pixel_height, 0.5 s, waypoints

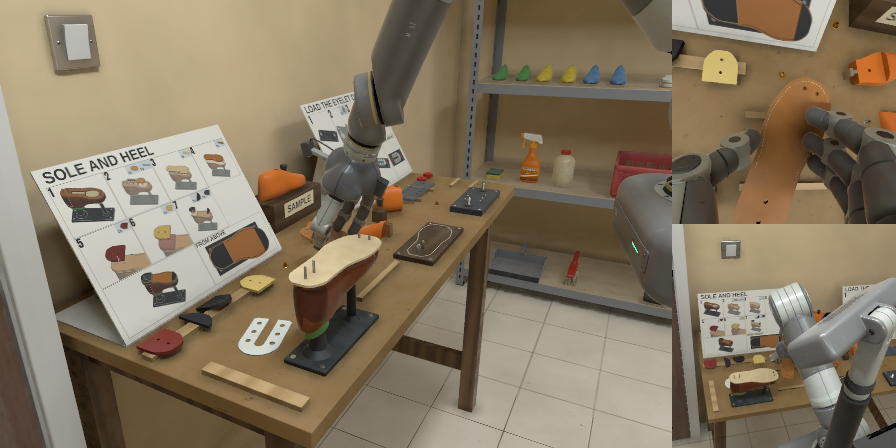R -16 367 925, -29 90 31, 47 -15 87, 45, tips 0 -38 176, 30 31 177, 0 31 178, -30 40 179. Base. Camera 471, -1 36 93, 100 2 0

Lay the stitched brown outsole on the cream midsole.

R326201156499541500486t500507499i500501500m500500500r500489498 B500500500
